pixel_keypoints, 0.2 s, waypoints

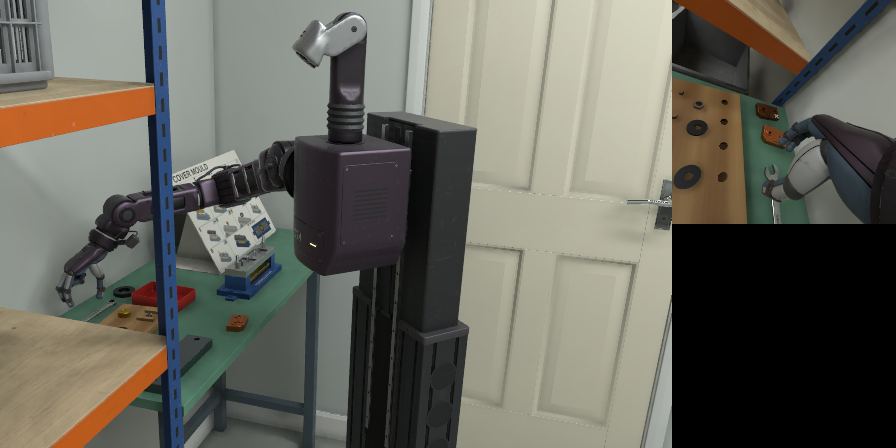R -542 159 1376, -3 95 30, -79 16 -59, 48, tips 13 10 105, 20 70 106, 5 70 105, -8 34 55, -18 33 50. Base. Camera 663, 4 -95 -30

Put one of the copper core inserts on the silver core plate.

R227545487249616492215630482t500497500i500501500m500501501r500500499l500500500 B500500500
